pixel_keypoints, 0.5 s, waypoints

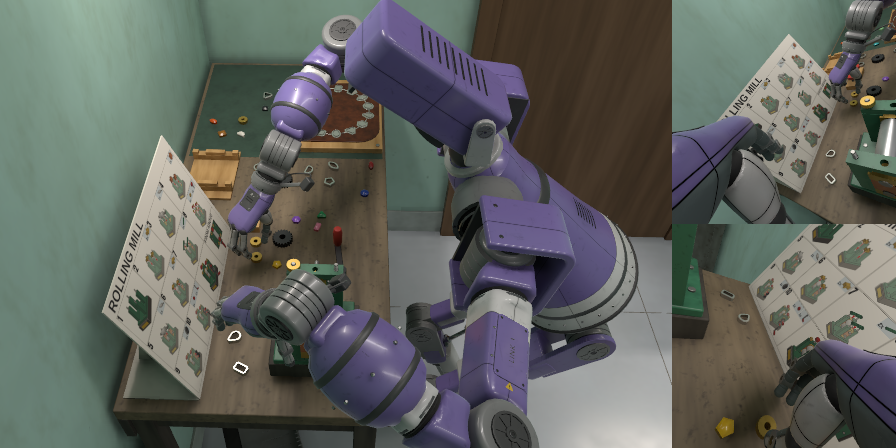R -175 46 1360, 1 67 74, -72 52 -46, 36, tips 15 21 124, 24 72 125, 6 72 126, -10 40 66. L -114 170 955, 1 67 74, 75 49 -45, 96, tips 15 12 123, 21 -106 124, 4 -106 125, -13 -107 122. Base. Camera 1095, -1 -67 -74

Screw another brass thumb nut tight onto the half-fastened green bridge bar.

R413482513429527513408548512t500500500i500500500m500501500r500500499 L416596500 B500500500
